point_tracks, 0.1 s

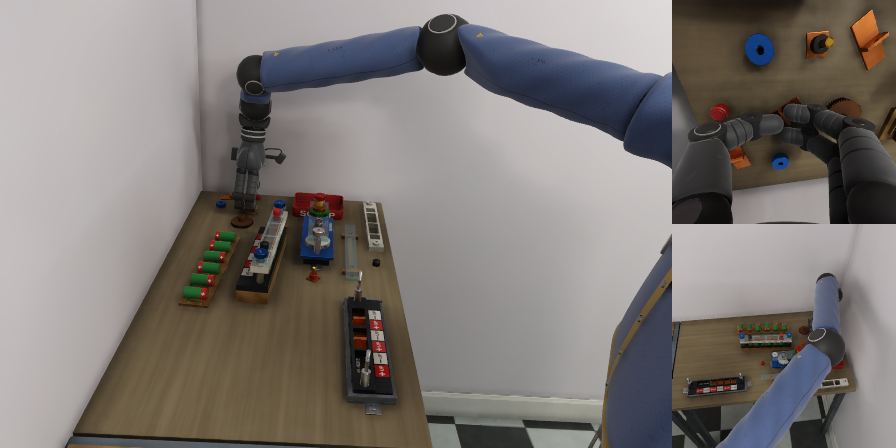R -228 -41 1401, -13 94 32, -5 32 -95, 0, tips 0 -12 158, 15 8 160, -15 5 158. Base. Camera 611, 8 -89 -45
0: (250.0, 161.7, 1.362)
1: (247.2, 206.0, 1.410)
2: (245.6, 208.3, 1.391)
3: (0.000, -0.012, 0.158)
4: (0.015, 0.008, 0.160)
5: (-0.015, 0.005, 0.158)
base: (0.000, 0.000, 0.000)

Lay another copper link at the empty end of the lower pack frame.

0: (250.0, 159.7, 1.361)
1: (247.2, 204.2, 1.409)
2: (245.6, 206.4, 1.390)
3: (0.000, -0.008, 0.156)
4: (0.015, 0.003, 0.158)
